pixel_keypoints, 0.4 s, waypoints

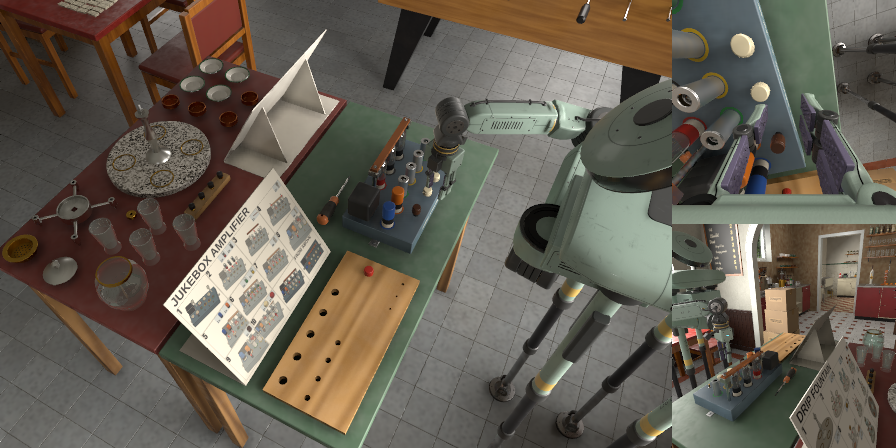R 274 -102 1439, 1 60 80, 72 55 -43, 37. Base. Camera 1189, -2 -61 -79

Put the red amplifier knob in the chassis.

R583459448566495451589512451 B500500500
